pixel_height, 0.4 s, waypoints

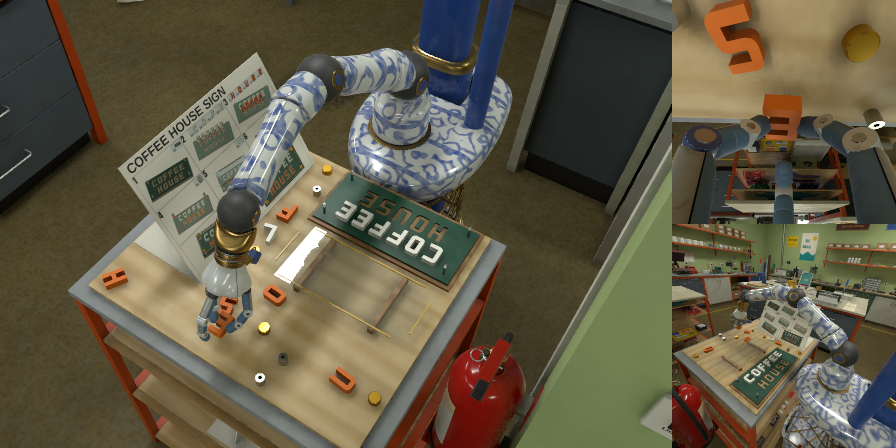R -213 1137 650, -21 90 -37, 52 -22 -83, 39, tips 0 -22 147, 18 11 147, -35 20 147. Base. Camera 1209, 1 79 62, 100 -1 0

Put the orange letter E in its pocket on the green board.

R302309090502476499485t500505498i495493497m500500500 B500500500
